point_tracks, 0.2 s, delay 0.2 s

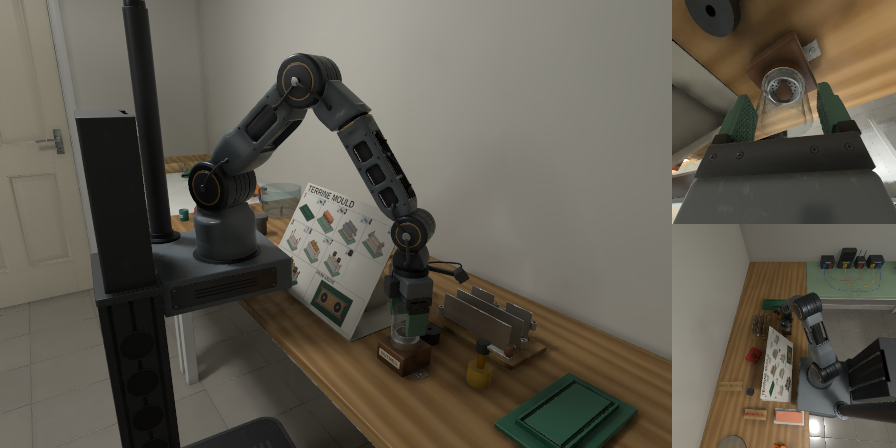R 142 189 851, -1 95 31, 24 30 -92, 74. Base. Camera 1364, 2 -95 -31
0: (410.1, 262.3, 0.813)
1: (397.3, 306.2, 0.894)
2: (415.9, 330.2, 0.807)
base: (0.000, 0.000, 0.000)

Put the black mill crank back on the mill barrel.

0: (420.7, 235.3, 0.789)
1: (402.1, 288.3, 0.847)
2: (431.5, 299.0, 0.805)
